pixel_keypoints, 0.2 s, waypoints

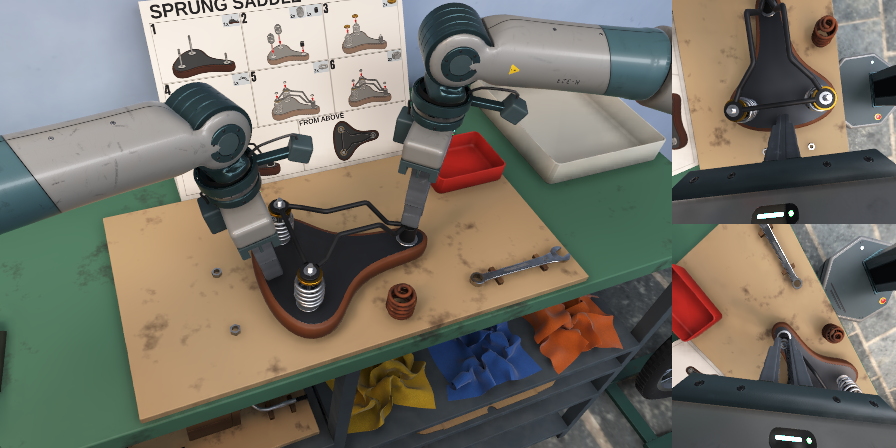R 108 -16 815, -8 68 73, -34 67 -66, 12. L -87 58 780, 16 60 78, 38 69 -61, 0. Base. Camera 676, 8 -68 -73

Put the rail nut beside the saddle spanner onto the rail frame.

R591387507576479501572492511 L411484505438574504433557504 B500500500
